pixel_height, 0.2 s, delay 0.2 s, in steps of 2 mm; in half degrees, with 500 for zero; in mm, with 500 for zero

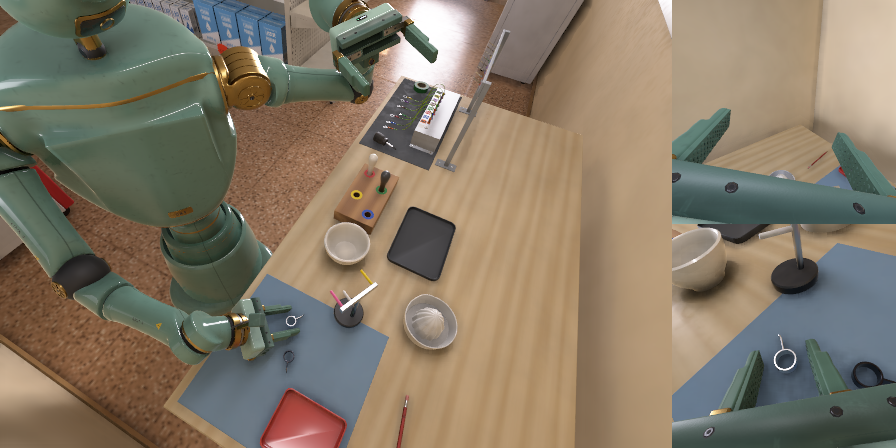R -57 708 206, 75 58 33, 40 0 -92, 46. L 112 244 458, 47 7 -88, -86 25 -44, 110. Camera 1528, 6 83 56, 100 -7 0

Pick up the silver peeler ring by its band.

R288319410500500500460 L396068642
